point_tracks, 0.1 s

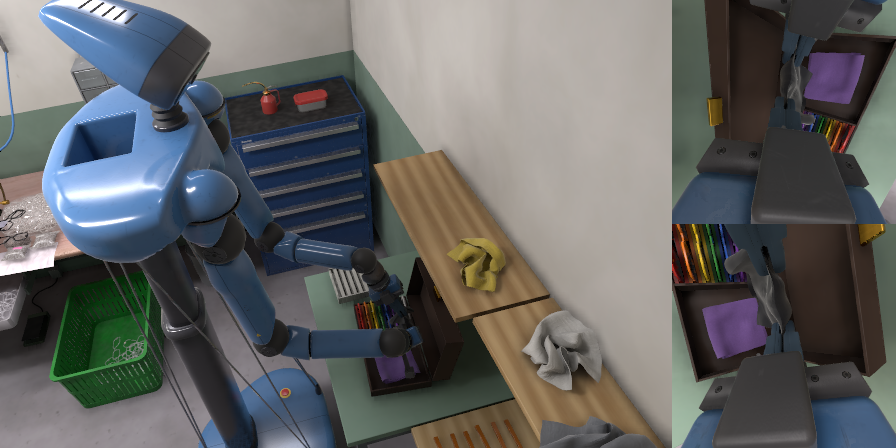R 238 351 1533, 40 16 90, 84 -47 -29, 6. L 204 270 1557, 55 73 40, -83 47 29, 3. Base. Camera 1463, -9 -75 -66
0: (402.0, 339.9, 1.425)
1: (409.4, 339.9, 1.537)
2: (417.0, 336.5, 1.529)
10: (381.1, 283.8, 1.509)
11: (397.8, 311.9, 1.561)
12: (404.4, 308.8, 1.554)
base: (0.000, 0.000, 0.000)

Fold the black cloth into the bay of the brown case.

0: (401.9, 342.6, 1.422)
1: (407.1, 339.1, 1.537)
2: (413.7, 336.4, 1.531)
10: (380.1, 283.9, 1.494)
11: (395.5, 311.1, 1.553)
12: (401.3, 308.5, 1.547)
